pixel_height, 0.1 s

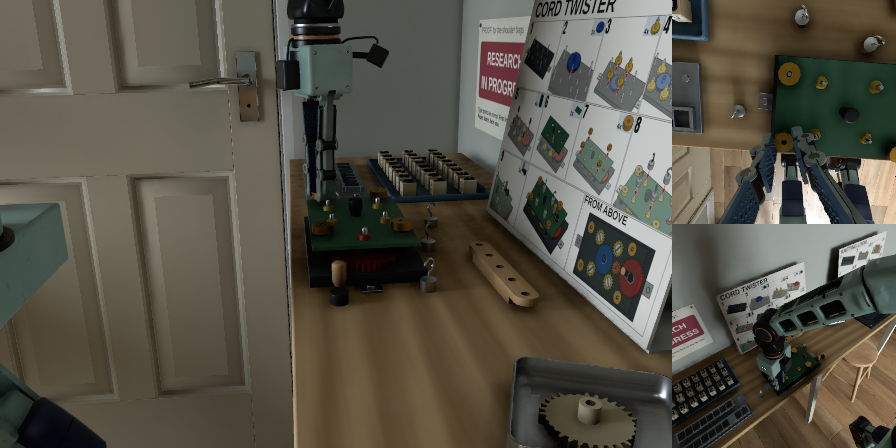R -25 194 802, 0 100 0, 41 0 -91, 22. Base. Camera 261, -1 30 95, 100 2 0

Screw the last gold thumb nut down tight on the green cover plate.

R320182067500556501491 B500500500
